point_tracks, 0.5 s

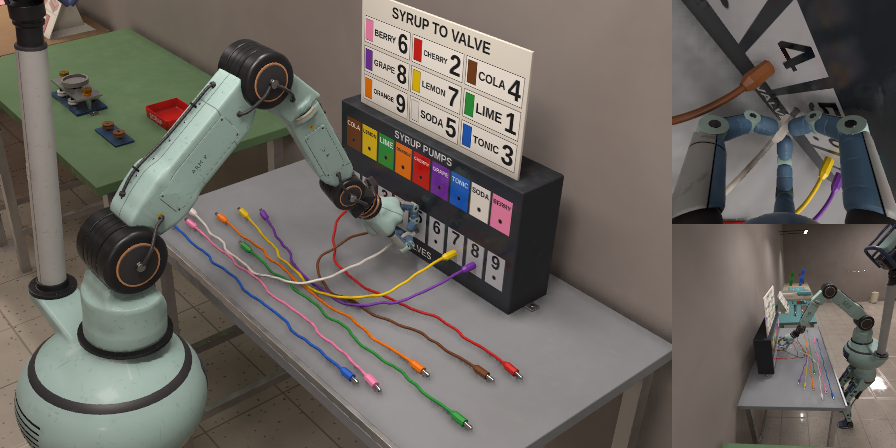R 161 25 1933, 59 40 70, 77 -4 -63, 14, tips 0 -16 132, 13 6 132, -12 8 132. Base. Camera 1101, 0 -85 -52
0: (377.6, 212.1, 1.849)
1: (401.5, 234.5, 1.944)
2: (414.2, 234.1, 1.923)
3: (0.000, -0.016, 0.132)
4: (0.013, 0.006, 0.132)
5: (-0.012, 0.008, 0.132)
base: (0.000, 0.000, 0.000)

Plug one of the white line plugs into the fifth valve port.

0: (379.3, 211.6, 1.852)
1: (405.7, 233.9, 1.942)
2: (413.1, 233.6, 1.929)
3: (0.000, -0.006, 0.125)
4: (0.010, 0.006, 0.131)
5: (-0.001, -0.004, 0.122)
